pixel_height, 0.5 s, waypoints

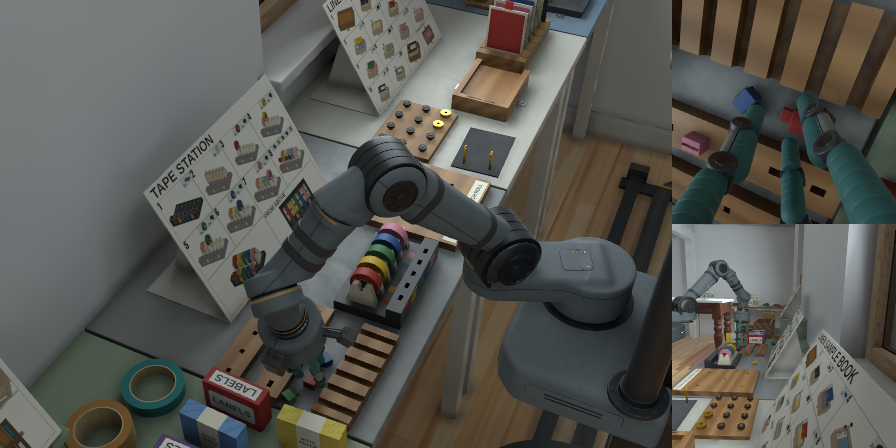R -50 1199 956, 16 95 27, 53 15 -83, 35. Base. Camera 1232, -1 67 74, 100 1 0

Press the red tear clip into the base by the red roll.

R312374020500499501500 B500500500
